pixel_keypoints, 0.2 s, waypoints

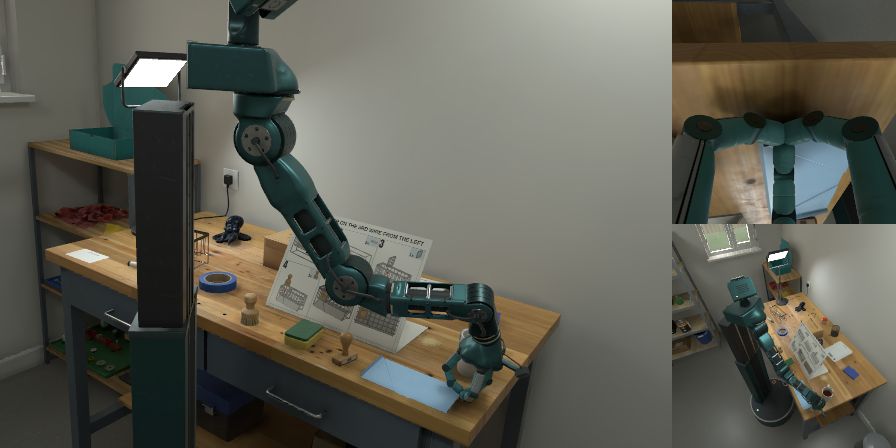R 278 378 1266, -30 91 29, -86 -12 -50, 0, tips 0 -6 137, 5 3 138, -9 5 135. Base. Camera 704, 7 -96 -28

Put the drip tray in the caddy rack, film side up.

R646683498630752501620752497t500516485i477487476m520489483 B500500500
